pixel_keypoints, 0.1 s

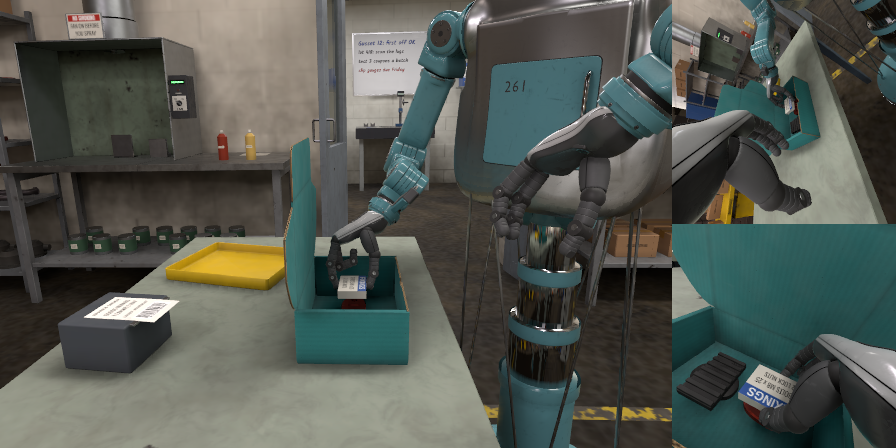R 30 107 839, 0 98 -20, -100 1 6, 29, tips 16 16 124, 15 75 126, 6 45 63. L 219 12 493, -32 95 6, 45 21 -87, 60, tips 15 -10 125, 21 -84 125, 4 -85 125. Base. Camera 370, -2 -97 -25

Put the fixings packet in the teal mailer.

R516504506525599506507599506t501514498i501487498m500500500 L738356500734529496669503504t500500500i500500500 B500500500
